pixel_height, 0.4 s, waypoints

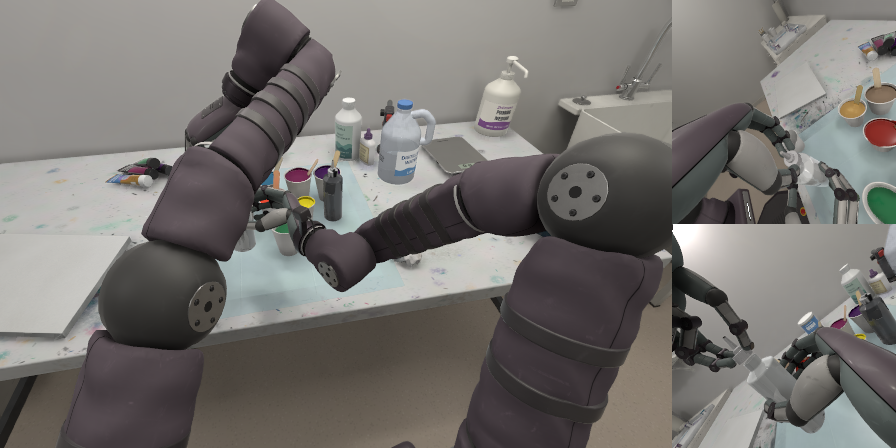R -187 422 516, -98 14 17, 16 -6 98, 44, tips 15 10 140, 21 69 140, 4 68 140, -12 67 136, -27 66 121. L -195 342 517, 0 100 0, 98 0 18, 19, tips 16 -25 139, 24 -60 140, 7 -59 140, -9 -37 58, -23 -35 52. Camera 625, 0 66 75, 100 0 0

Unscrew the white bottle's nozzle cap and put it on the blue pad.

R254206203500500500485t500519497i499489497m500494499r500496499l500500500 L211164296500526500486t502484496i499507498m500509496r500500500l500500500
